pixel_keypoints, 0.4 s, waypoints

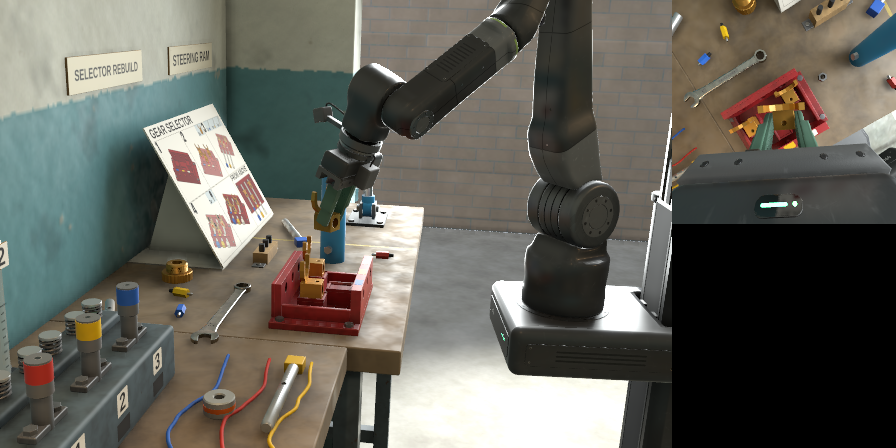R -9 -14 1268, -33 83 45, 57 -21 80, 28. Base. Camera 477, 3 -96 -27

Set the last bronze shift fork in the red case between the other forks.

R539423500508522494510518479
